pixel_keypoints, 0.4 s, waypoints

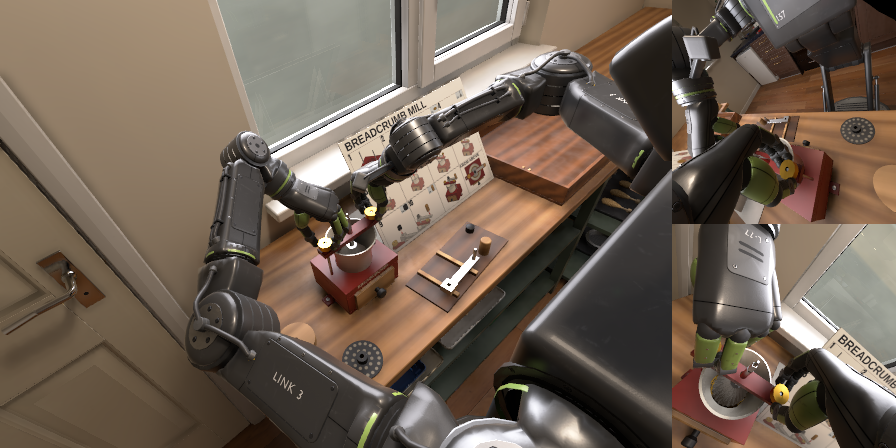R 74 -28 748, 14 71 69, -62 -48 62, 21, tips 15 27 124, 23 64 125, 6 63 125, -11 43 56, -22 42 51. L -22 35 700, 14 71 69, -98 2 17, 20, tips 14 -29 124, 23 -65 126, 6 -63 125, -10 -43 56, -22 -42 51. Base. Camera 682, -13 -71 -69

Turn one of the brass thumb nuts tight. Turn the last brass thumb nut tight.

R530408499545483502524475496t500497500i500503500m500504501r500500500l500500500 L477456499476530490499521508t500504500i500496500m500497500r500500500l500500500 B500500500
